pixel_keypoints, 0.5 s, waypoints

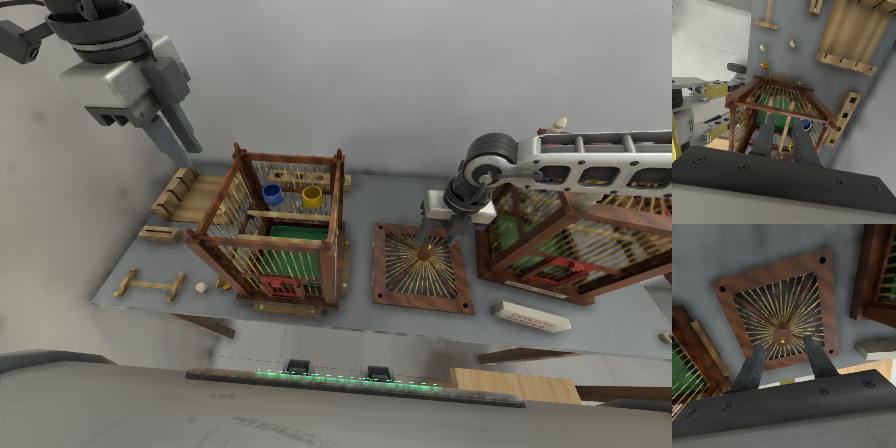R 221 30 492, 0 58 82, 99 11 -8, 54. L -217 -105 325, 1 57 82, 9 -82 57, 24. Base. Head 4 55. Camera 551, 0 -58 -82

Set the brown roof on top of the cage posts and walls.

R617476540578524532611529533 L173227620273356581254381586 B500500500
